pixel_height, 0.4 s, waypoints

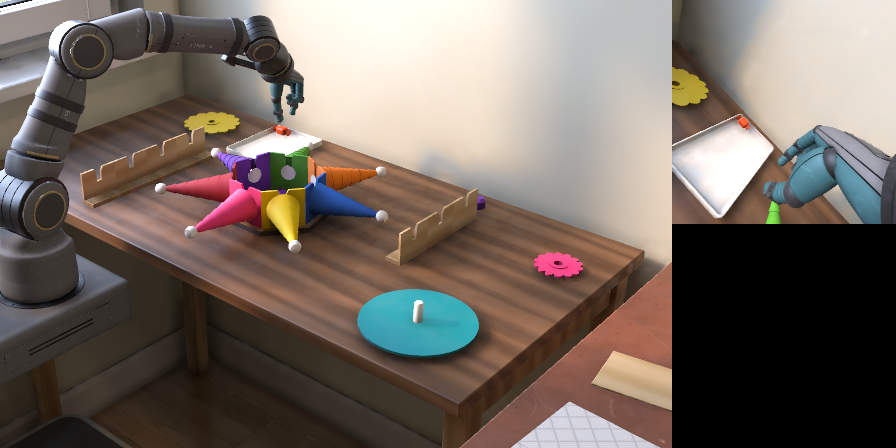R -88 735 1858, -5 99 8, 58 -4 82, 15, tips 13 20 104, 13 59 106, 5 36 62. Base. Camera 844, 0 46 89, 100 -1 0

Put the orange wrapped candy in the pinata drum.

R284101079512507500499t500501500i500500500m500500500 B500500500
